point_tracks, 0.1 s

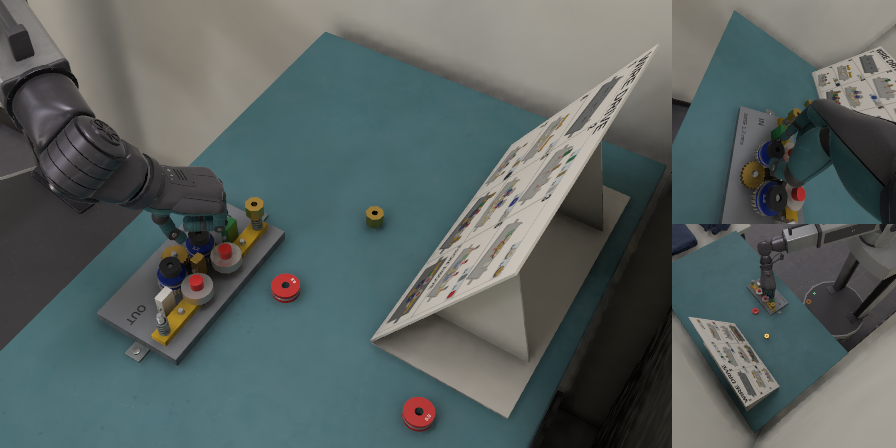R -182 4 1055, 0 64 77, 86 -39 33, 14, tips 15 24 122, 15 71 123, 6 36 86, -8 31 78, -18 32 70. Base. Camera 890, 1 -63 -77
0: (183.2, 162.4, 0.963)
1: (184.0, 231.5, 1.049)
2: (208.1, 221.3, 1.061)
3: (0.015, 0.024, 0.122)
4: (0.015, 0.071, 0.123)
5: (0.006, 0.036, 0.086)
6: (-0.008, 0.031, 0.078)
7: (-0.018, 0.032, 0.070)
base: (0.000, 0.000, 0.000)

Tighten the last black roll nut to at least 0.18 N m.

0: (183.8, 163.9, 0.963)
1: (188.2, 235.3, 1.047)
2: (204.5, 217.9, 1.065)
3: (0.015, 0.025, 0.122)
4: (0.015, 0.072, 0.123)
7: (-0.018, 0.033, 0.070)
